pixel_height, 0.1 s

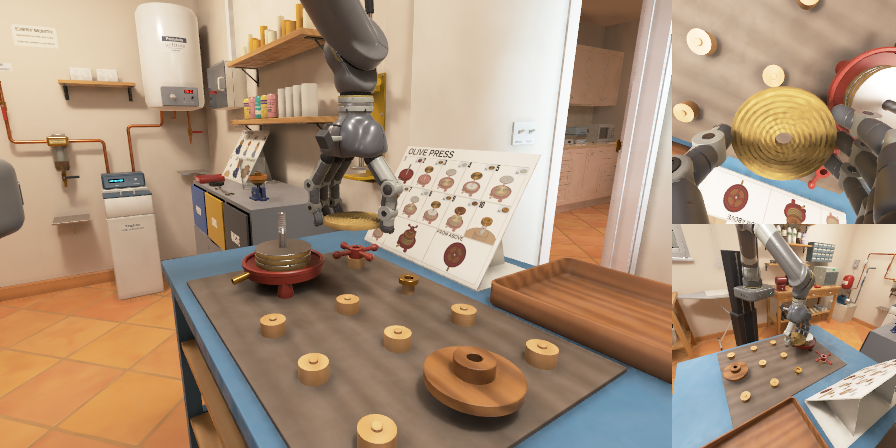R 32 156 687, -1 100 1, -80 -1 60, 108, tips 0 -67 176, 30 58 178, 0 65 177, -30 57 178. Base. Camera 324, 0 24 97, 100 1 0

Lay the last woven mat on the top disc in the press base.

R328203185500500501485t500512500i500496500m500487500r500496500 B500500500
